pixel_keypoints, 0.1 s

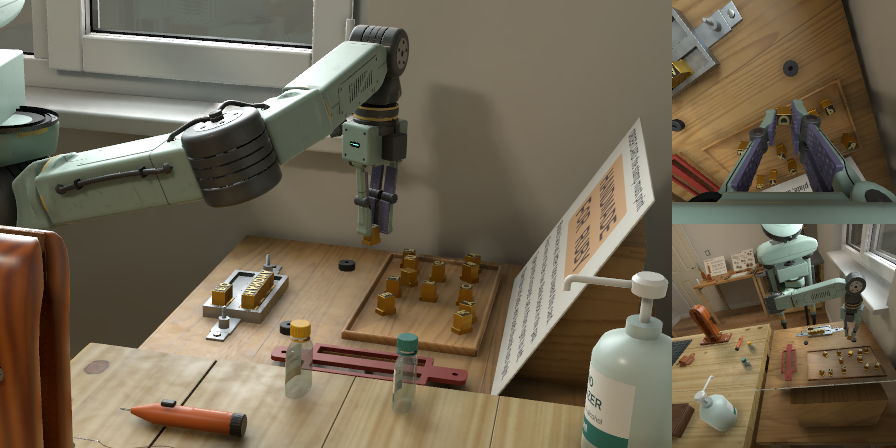R 52 -4 1615, -3 95 31, 68 -21 70, 18. Base. Camera 585, 4 -95 -31

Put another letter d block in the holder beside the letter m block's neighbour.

R501377486488501490509498482 B500500500
